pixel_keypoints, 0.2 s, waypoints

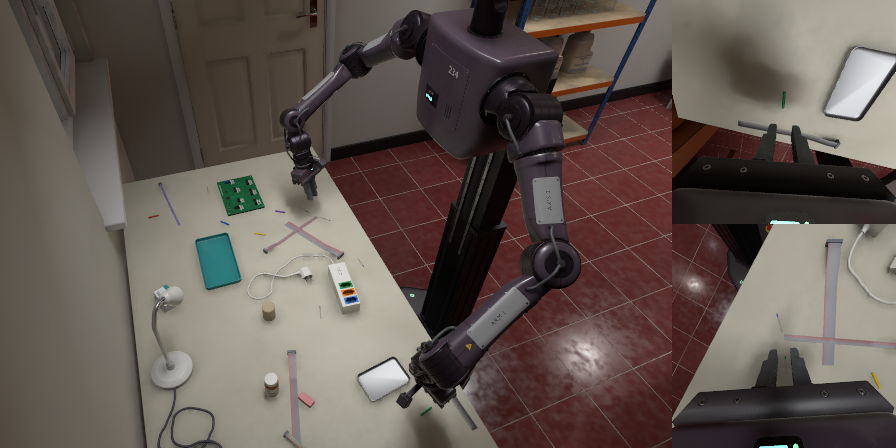R -85 -104 1653, 18 80 58, -55 57 -61, 18. L 238 416 1136, 18 60 78, -57 -59 58, 21. Base. Camera 1178, 4 -72 -70

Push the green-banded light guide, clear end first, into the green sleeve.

R468412500 L594726500 B500500500
